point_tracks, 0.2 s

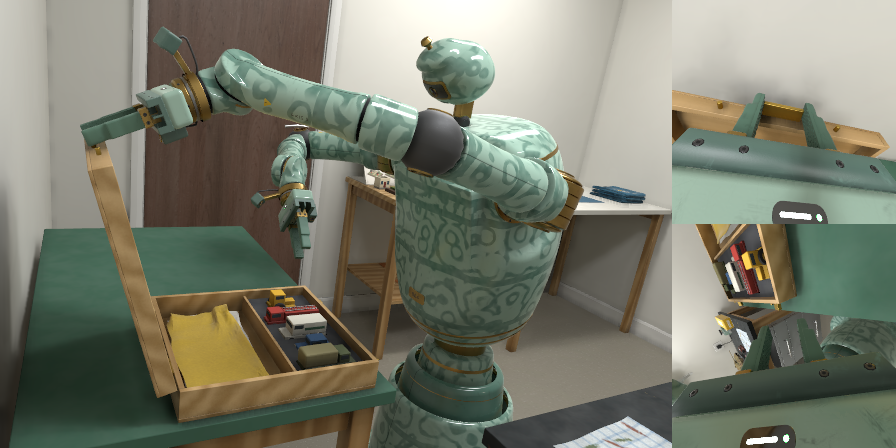R -74 53 1128, 18 85 -49, -38 52 77, 34. L -321 -121 680, -86 40 -32, -45 -29 85, 50. Base. Camera 464, 12 -96 -26
0: (293.5, 201.7, 1.187)
1: (305.2, 241.4, 1.107)
2: (296.9, 253.3, 1.149)
10: (178.7, 101.5, 0.718)
11: (90.7, 128.1, 0.710)
12: (93.2, 135.4, 0.650)
base: (0.000, 0.000, 0.000)

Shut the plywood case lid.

0: (293.5, 201.7, 1.187)
1: (305.2, 241.3, 1.107)
2: (297.0, 253.3, 1.149)
10: (193.9, 95.9, 0.725)
11: (108.8, 125.9, 0.716)
12: (112.6, 132.1, 0.662)
